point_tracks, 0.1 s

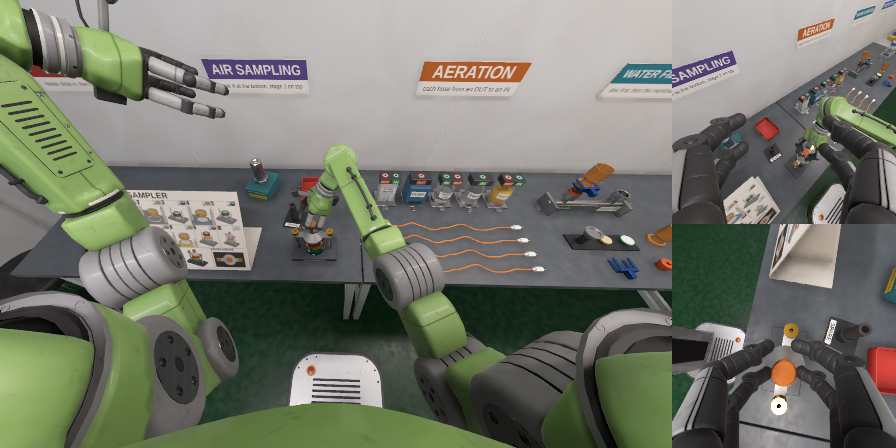R -95 -5 725, -43 58 69, -18 -80 56, 17, tips 18 -18 145, 18 16 145, -18 21 147, -18 -22 147. L -235 -234 394, 56 -16 81, 73 56 -39, 85, tips 18 50 147, 18 -50 147, -18 -50 147, -18 50 147. Base. Camera 784, 0 -57 -82
0: (319.9, 196.9, 0.642)
1: (306.4, 226.2, 0.715)
2: (305.1, 216.9, 0.736)
3: (0.018, -0.018, 0.145)
4: (0.018, 0.016, 0.145)
5: (-0.018, 0.021, 0.147)
6: (-0.018, -0.022, 0.147)
10: (107.0, 61.1, 0.297)
11: (217.1, 100.1, 0.374)
12: (187.3, 80.8, 0.415)
13: (0.018, 0.050, 0.147)
14: (0.018, -0.050, 0.147)
15: (-0.018, -0.050, 0.147)
16: (-0.018, 0.050, 0.147)
base: (0.000, 0.000, 0.000)

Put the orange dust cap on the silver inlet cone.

0: (320.4, 198.4, 0.648)
1: (306.9, 227.3, 0.720)
2: (305.6, 218.0, 0.742)
3: (0.018, -0.018, 0.146)
5: (-0.018, 0.013, 0.145)
6: (-0.018, -0.015, 0.145)
10: (107.2, 61.1, 0.297)
11: (217.3, 100.2, 0.374)
12: (187.4, 80.7, 0.415)
14: (0.018, -0.051, 0.146)
15: (-0.018, -0.051, 0.147)
16: (-0.018, 0.051, 0.147)
